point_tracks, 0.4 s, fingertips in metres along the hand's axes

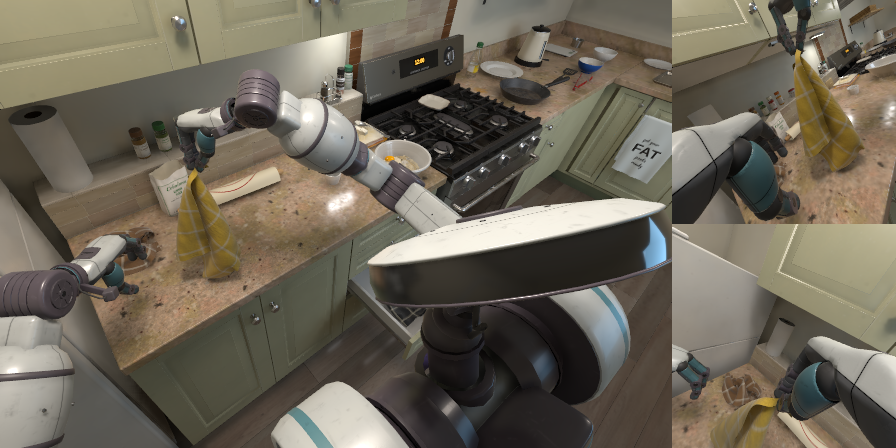R -329 -143 825, -33 67 67, -83 -55 14, 0, tips 19 49 154, 30 63 155, 6 62 155. L -469 110 821, 3 45 89, 10 89 -45, 61, tips 21 -18 153, 30 -99 154, 6 -99 154. Base. Camera 1796, 4 -71 -71
0: (198.2, 117.4, 0.744)
1: (197.9, 164.1, 0.823)
2: (191.3, 159.6, 0.826)
3 thumb: (0.019, 0.049, 0.154)
4 index: (0.030, 0.063, 0.155)
5 middle: (0.006, 0.062, 0.155)
10: (101.5, 250.6, 0.714)
11: (131.0, 286.9, 0.803)
12: (136.3, 254.1, 0.839)
13 thumb: (0.021, -0.018, 0.153)
14 index: (0.030, -0.099, 0.154)
15 middle: (0.006, -0.099, 0.154)
base: (0.000, 0.000, 0.000)

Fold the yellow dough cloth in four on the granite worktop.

0: (214.9, 107.1, 0.753)
1: (213.1, 154.4, 0.832)
2: (206.4, 149.9, 0.835)
3 thumb: (0.026, 0.086, 0.137)
4 index: (0.028, 0.038, 0.143)
5 middle: (0.007, 0.050, 0.148)
10: (113.4, 241.9, 0.736)
11: (150.9, 277.2, 0.822)
12: (150.7, 246.3, 0.861)
13 thumb: (0.021, -0.017, 0.153)
14 index: (0.030, -0.100, 0.154)
